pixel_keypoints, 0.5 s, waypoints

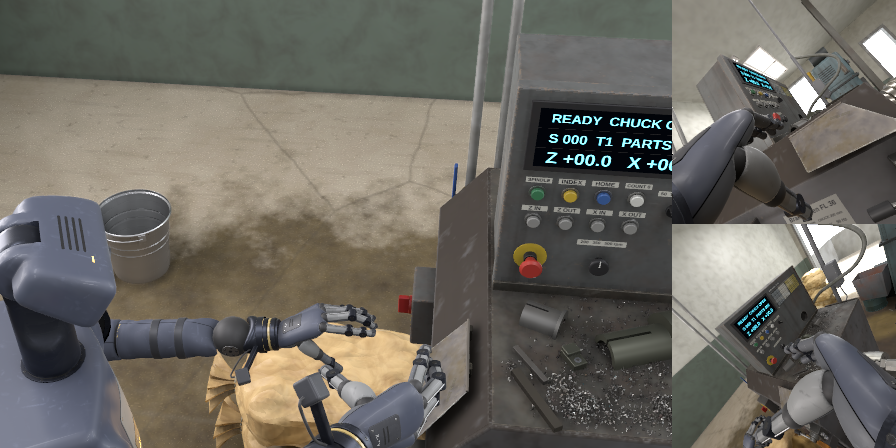R 48 164 1075, -13 -35 93, 99 -15 8, 96, tips 15 -12 123, 21 106 124, 4 106 125, -13 107 122, -28 104 102. L 31 226 1679, 87 42 27, -49 67 56, 96, tips 15 12 123, 21 -105 124, 4 -106 126, -13 -107 121, -27 -101 104. Camera 2308, -1 -78 -62

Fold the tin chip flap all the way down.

done
